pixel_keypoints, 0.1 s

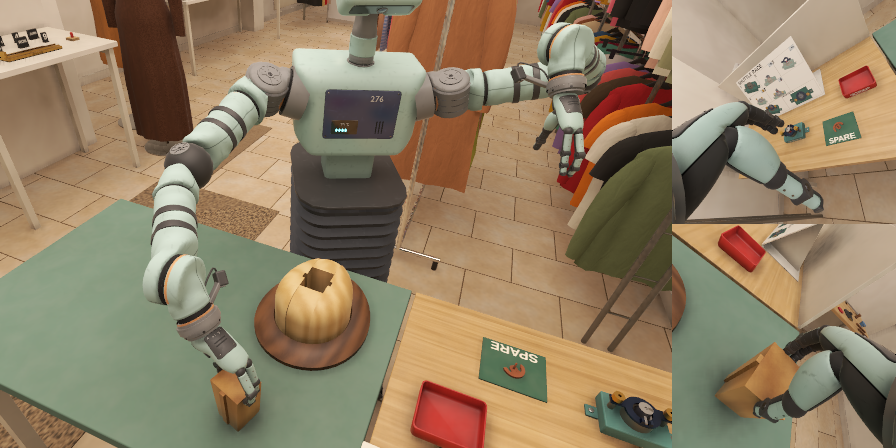R -164 257 675, -8 80 60, 78 42 -46, 59, tips 12 4 104, 18 75 105, 3 76 105. L 410 -127 789, -7 80 60, -15 -61 78, 81, tips 13 10 103, 18 -89 104, 3 -90 105. Base. Camera 721, 8 -80 -60

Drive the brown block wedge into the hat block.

R394660495386713491413748501t501526497i500481499m500490499 L739308500699382500728419500 B500500500
